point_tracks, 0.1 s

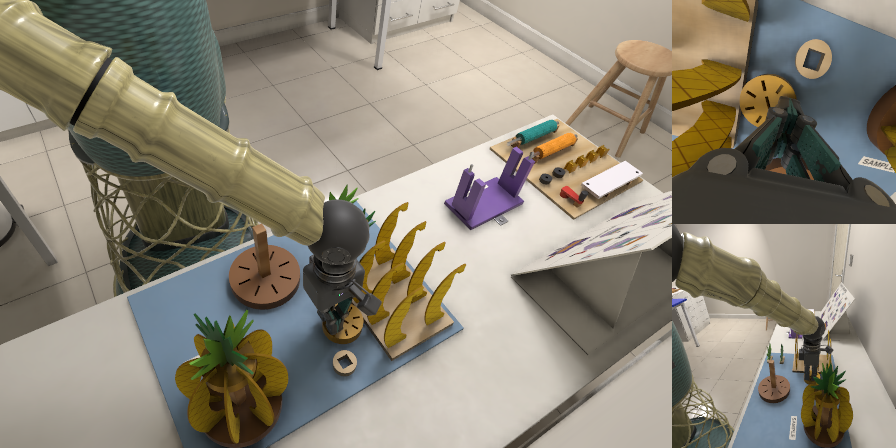R -10 160 801, -5 64 76, -85 37 -37, 0. Camera 760, 5 -64 -76
0: (332.5, 277.2, 0.710)
1: (334.3, 313.5, 0.805)
2: (324.3, 318.7, 0.797)

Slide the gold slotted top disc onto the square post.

0: (332.1, 278.3, 0.713)
1: (333.9, 314.4, 0.809)
2: (324.0, 319.5, 0.801)
